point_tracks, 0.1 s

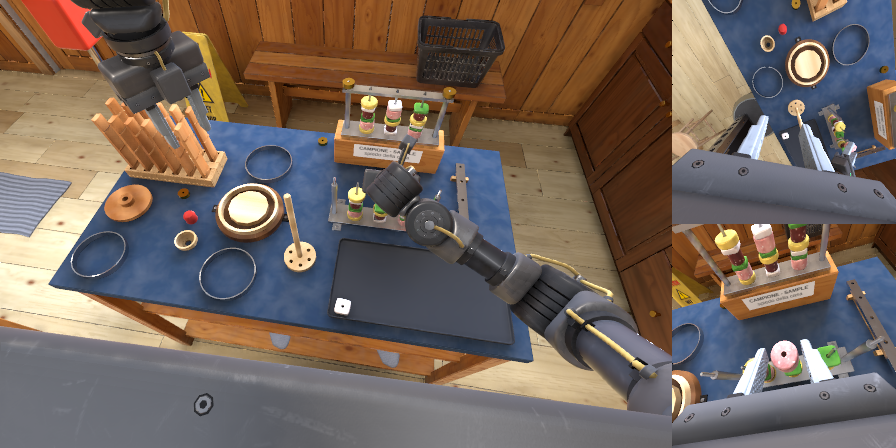R 123 -105 748, 11 -22 97, 99 13 -8, 46. L -227 -144 484, 0 53 85, 71 -59 37, 44. Base. Head 7 58. Camera 756, 0 -53 -85
0: (390.0, 183.7, 0.631)
1: (372.9, 177.1, 0.751)
2: (401.0, 180.4, 0.745)
10: (147.2, 51.6, 0.383)
11: (204.8, 119.2, 0.496)
12: (167.5, 139.6, 0.472)
base: (0.000, 0.000, 0.000)
head: (0.122, 1.012)

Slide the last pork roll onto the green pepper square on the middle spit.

0: (391.1, 178.9, 0.619)
1: (373.5, 173.0, 0.738)
2: (402.0, 176.3, 0.733)
10: (147.3, 51.6, 0.383)
11: (204.9, 119.2, 0.496)
12: (167.6, 139.6, 0.473)
head: (0.121, 1.012)
